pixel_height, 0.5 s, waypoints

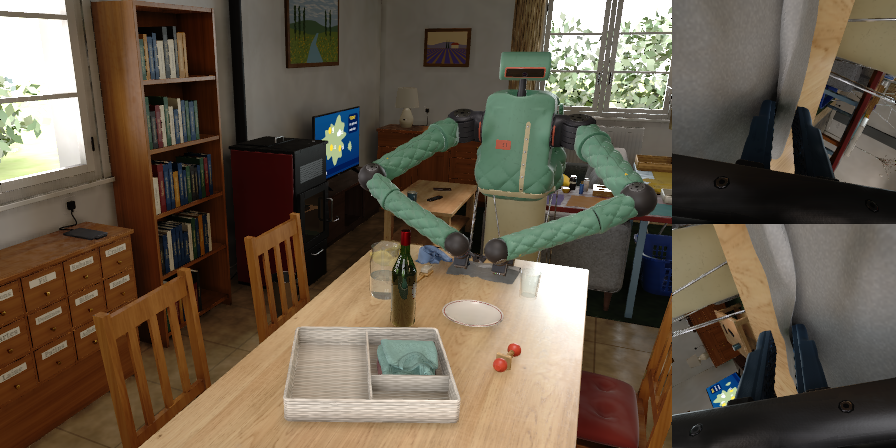R 516 786 2056, 39 56 73, -26 83 -49, 16. L 642 786 1987, 39 56 73, 26 -83 49, 17. Base. Camera 811, 0 30 95, 100 0 0

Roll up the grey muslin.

R466258028491500505507 L503265027491500504507
